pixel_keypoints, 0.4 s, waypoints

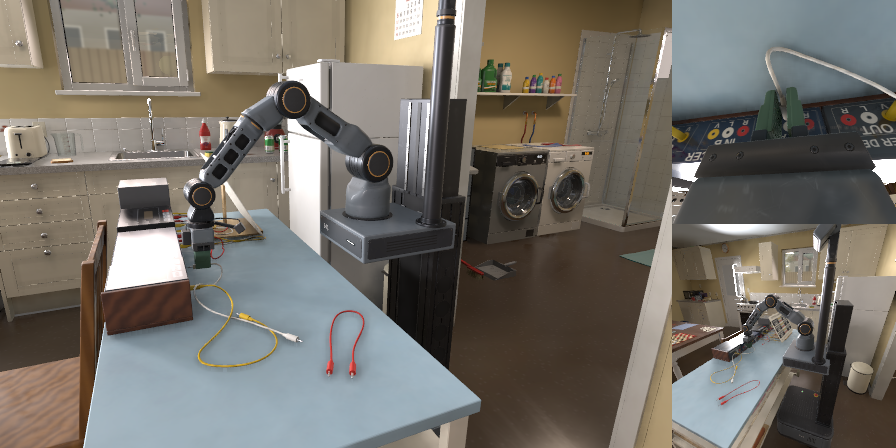R -357 103 1133, -4 96 27, 40 27 -88, 11. Base. Camera 472, 1 -96 -28

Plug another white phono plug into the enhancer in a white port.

R361491497362554494363559500 B500500499
